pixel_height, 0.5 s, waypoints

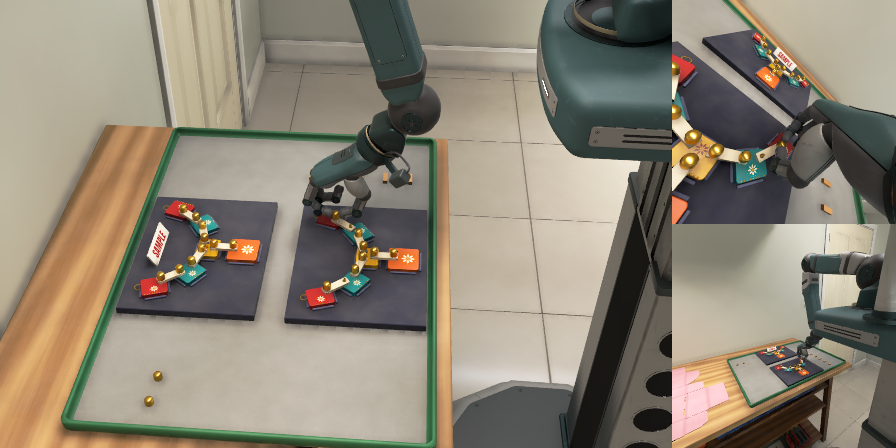R -8 912 1063, 0 100 0, -99 0 17, 1, tips 18 34 106, 19 57 107, 6 43 69. Base. Camera 945, -1 66 75, 100 1 0

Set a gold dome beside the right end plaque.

R334217031500499500499t499501499i500498499m500500501 B500500500
